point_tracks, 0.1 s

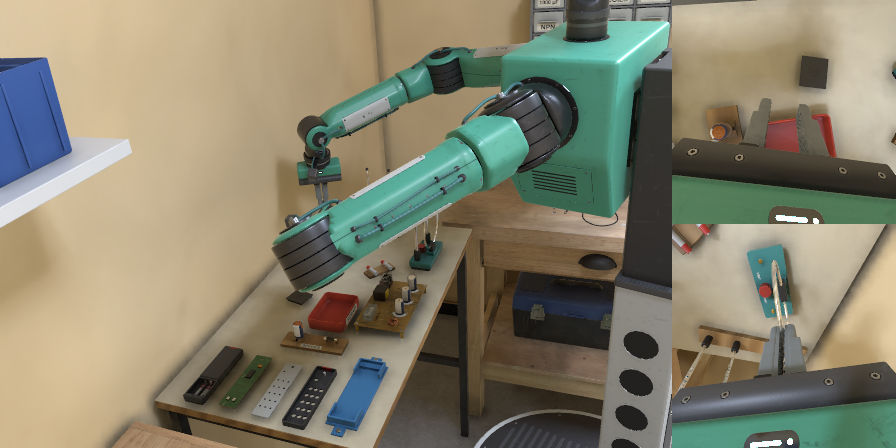R -35 -59 1703, 9 81 58, -99 13 -2, 3. L -71 135 1483, -32 63 70, 63 -41 66, 29. Base. Camera 887, -11 -89 -45
0: (317.1, 162.4, 1.633)
1: (326.3, 200.3, 1.703)
2: (317.8, 201.4, 1.703)
10: (320.4, 249.7, 1.399)
11: (311.5, 275.7, 1.500)
12: (297.7, 285.5, 1.467)
base: (0.000, 0.000, 0.000)

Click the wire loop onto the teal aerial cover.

0: (317.5, 164.3, 1.635)
1: (326.1, 202.2, 1.705)
2: (318.8, 203.1, 1.705)
10: (320.4, 249.6, 1.399)
11: (311.5, 275.6, 1.500)
12: (297.7, 285.4, 1.468)
